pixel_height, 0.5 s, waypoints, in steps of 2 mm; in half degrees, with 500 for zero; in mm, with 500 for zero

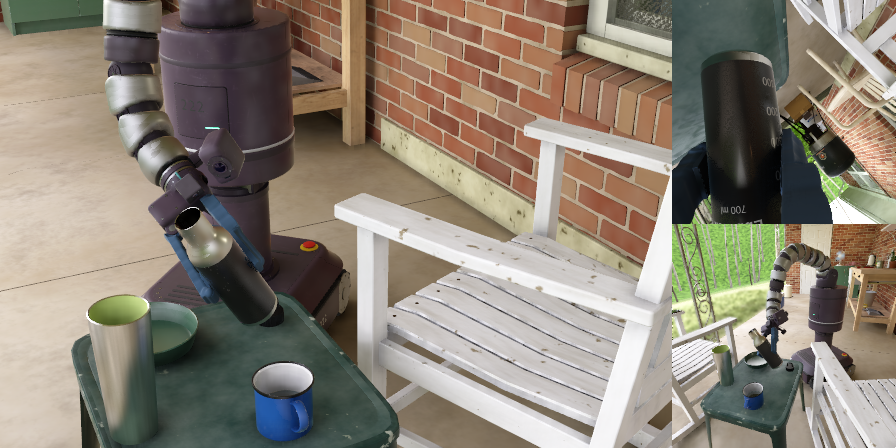R -136 633 1213, 62 46 -63, 77 -49 40, 70. Camera 1233, 0 42 91, 100 1 0

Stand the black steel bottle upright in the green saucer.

R165258289451463536491
